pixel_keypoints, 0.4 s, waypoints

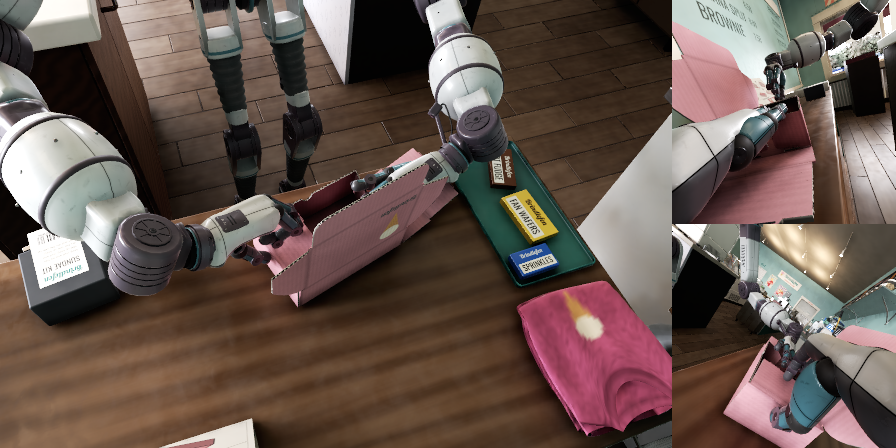R -97 31 872, 34 36 87, 76 -65 -3, 30, tips 22 23 153, 22 94 154, 9 54 92. L 82 -25 1035, -53 55 65, 56 -34 75, 36, tips 72 -128 91, 37 -177 119, 4 -192 120. Base. Camera 835, 4 -55 -84

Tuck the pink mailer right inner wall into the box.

R415488514434544511455520515t500499500i501494500m500500499 L577429504546474507531490503t499501503i500500500m500502504 B500500500
